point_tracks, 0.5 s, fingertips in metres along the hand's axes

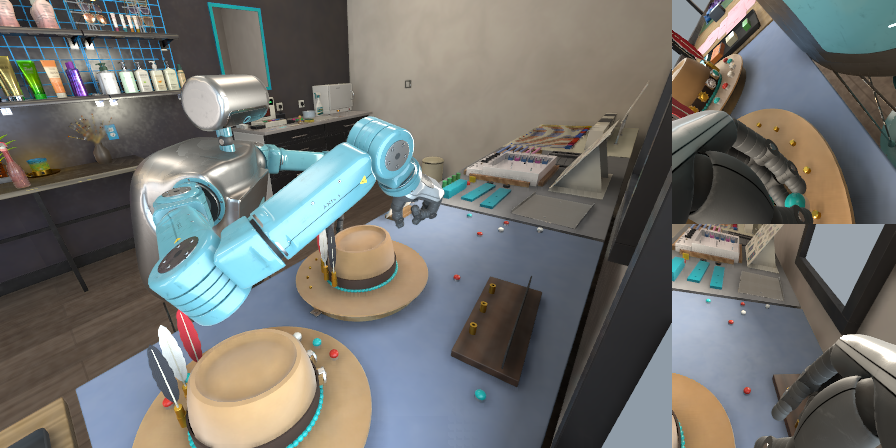R 141 -6 583, -7 64 76, 96 -18 23, 9, tips 16 30 124, 16 64 125, 7 44 74. L 1 38 941, 6 90 43, 55 -39 74, 10, tips 16 -34 125, 24 -58 126, 6 -59 125. Base. Camera 1320, -6 -90 -44
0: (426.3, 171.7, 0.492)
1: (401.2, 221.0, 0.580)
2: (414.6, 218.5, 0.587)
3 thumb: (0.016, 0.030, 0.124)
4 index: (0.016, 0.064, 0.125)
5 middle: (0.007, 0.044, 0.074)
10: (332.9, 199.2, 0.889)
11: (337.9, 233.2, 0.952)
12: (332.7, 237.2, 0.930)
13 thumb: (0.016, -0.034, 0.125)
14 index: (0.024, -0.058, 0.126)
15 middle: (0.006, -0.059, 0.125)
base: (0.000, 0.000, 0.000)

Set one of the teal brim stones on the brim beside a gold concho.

0: (426.5, 172.0, 0.492)
1: (401.2, 221.3, 0.580)
2: (414.9, 218.6, 0.587)
3 thumb: (0.015, 0.030, 0.124)
10: (333.5, 203.9, 0.895)
11: (337.6, 238.0, 0.955)
12: (334.1, 240.7, 0.940)
13 thumb: (0.017, -0.044, 0.121)
14 index: (0.022, -0.052, 0.124)
15 middle: (0.006, -0.055, 0.123)
